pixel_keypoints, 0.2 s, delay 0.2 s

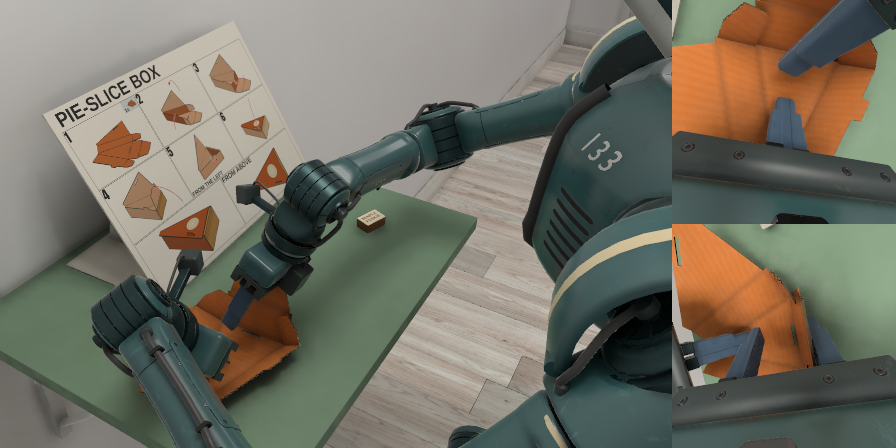R -120 113 855, -47 71 52, 44 -31 84, 50. L -152 170 820, 23 39 89, 88 31 -37, 0. Base. Camera 635, 1 -81 -58

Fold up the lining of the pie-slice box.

R437574485392672515419627502 L341676512390716508375705510 B500500500
